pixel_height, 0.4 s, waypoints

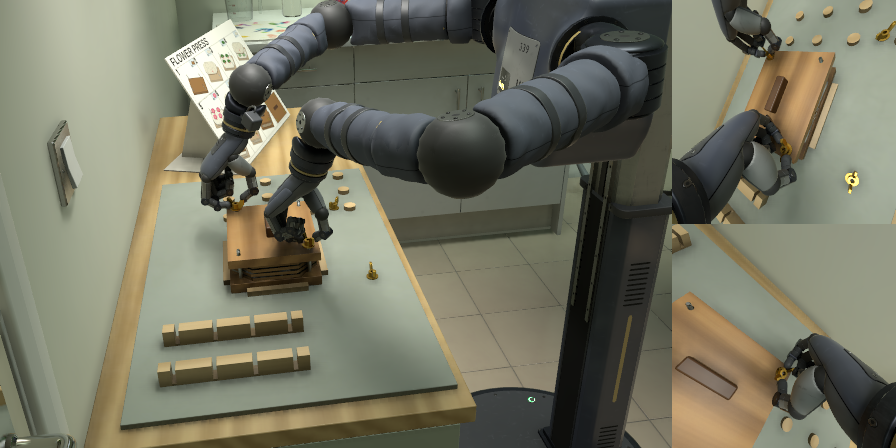R -196 556 1164, 28 96 6, -94 29 -20, 9, tips 17 30 107, 18 64 107, 7 43 74, -10 40 66, -21 39 59. L -60 556 1012, 27 95 -14, 84 -30 -44, 9, tips 18 -30 107, 18 -65 108, 6 -43 74, -10 -40 66, -21 -39 59. Base. Camera 635, -1 46 89, 100 3 0

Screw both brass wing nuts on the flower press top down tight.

R237206079500600499500t501500500i500500500m500500500r500500499l500500500 L306244079501600500499t499499499i500502500m500500500r500500500l500500500 B500500500
